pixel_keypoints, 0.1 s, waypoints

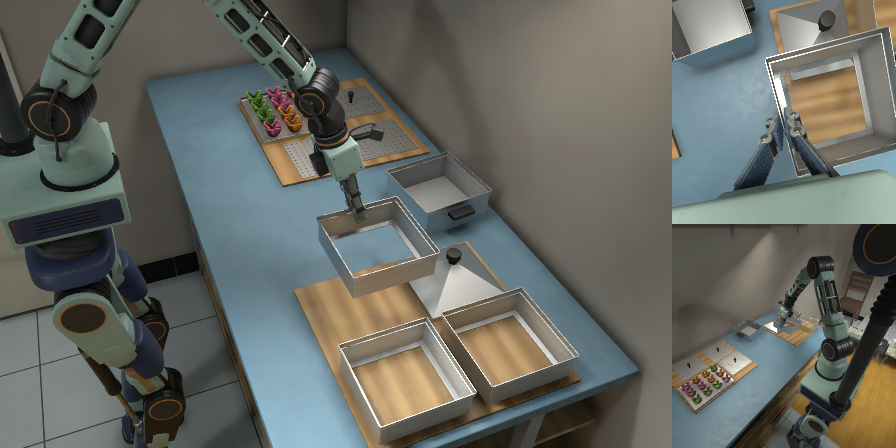R 44 -25 1290, 27 72 64, 39 53 -75, 4. Base. Camera 1822, 0 -76 -65

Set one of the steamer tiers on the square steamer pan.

R522364524535431520538438524 B500500500
